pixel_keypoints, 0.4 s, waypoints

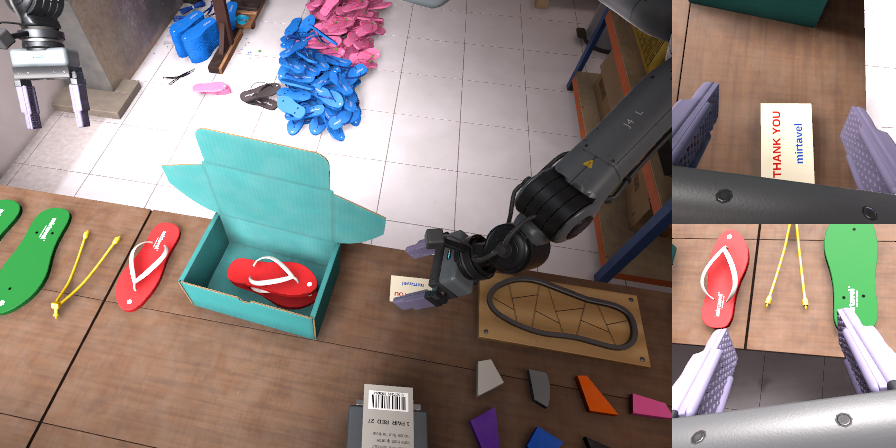R -506 -187 822, 3 96 27, -100 4 -2, 78. L 129 92 792, -61 29 74, 28 -79 54, 94. Base. Camera 804, 0 -56 -83

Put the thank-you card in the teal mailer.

R210241500 L643561565583548536580621545 B500500500
